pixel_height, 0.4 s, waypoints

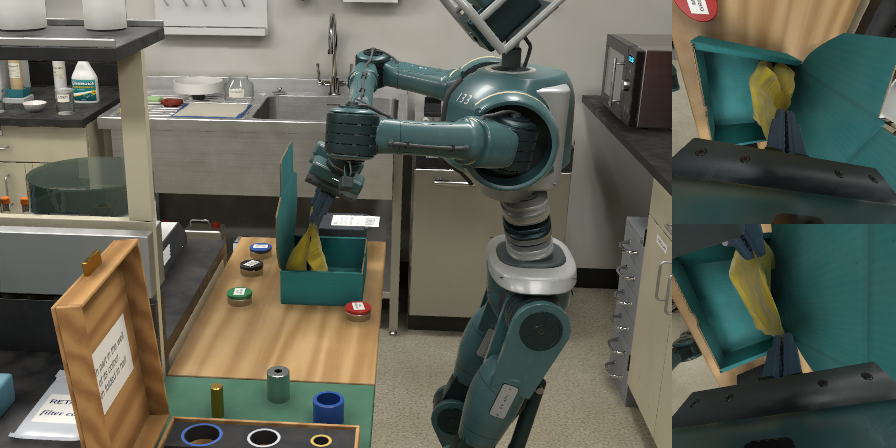R -36 583 1836, -42 90 -10, -90 -42 8, 2. L -38 583 1725, -41 90 15, -91 -42 7, 2. Base. Camera 760, 0 33 94, 100 -1 0

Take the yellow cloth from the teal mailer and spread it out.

R317200177500500500498 L315216177500500500498 B500500500
